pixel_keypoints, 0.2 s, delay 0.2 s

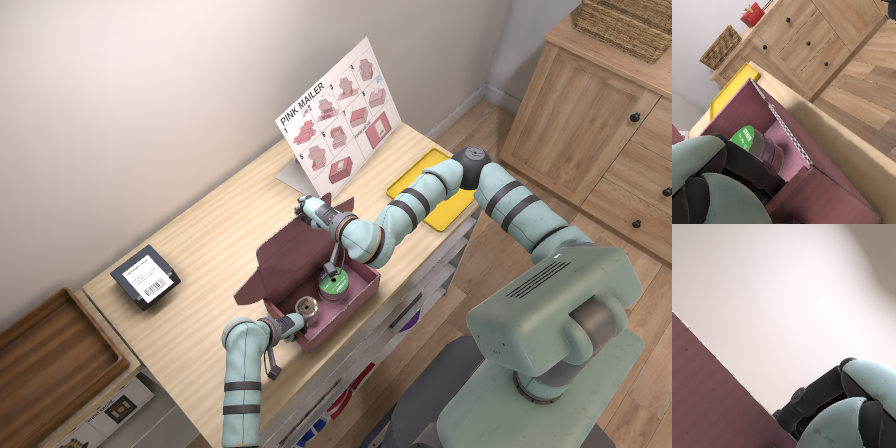R -72 -20 1003, -42 7 91, -57 -80 -20, 0, tips 13 30 104, 18 43 105, 4 43 105. L -89 260 1104, 8 49 87, -71 64 -29, 4, tips 13 -31 104, 19 -47 105, 4 -48 105. Base. Camera 1131, -2 -54 -84

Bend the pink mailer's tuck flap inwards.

R488477500468490500463479500t503527487i498483492m501490495 L453639500459667501464660499t503473486i498519490m500509495 B500500500
